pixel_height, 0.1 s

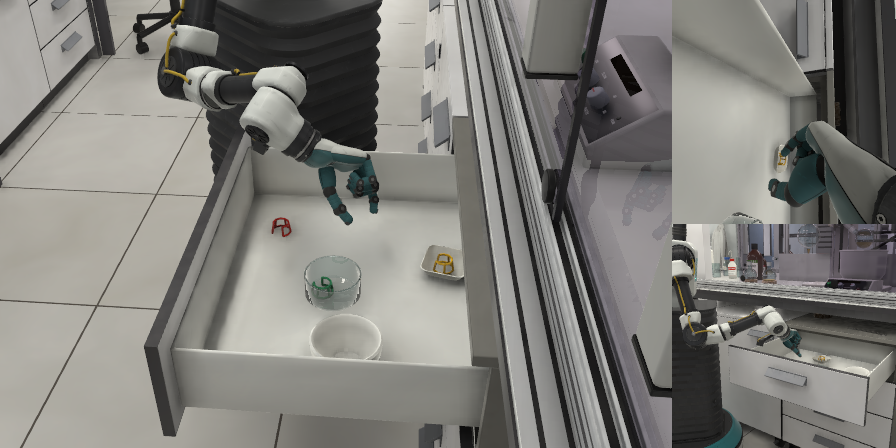R 37 695 1012, 36 78 -52, 82 0 57, 23, tips 16 20 124, 15 73 125, 7 44 74, -10 40 66, -21 39 60. Camera 776, 0 58 81, 100 1 0

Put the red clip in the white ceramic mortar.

R348207082507529503501t500500500i500500500m500500499r500500500l500500500
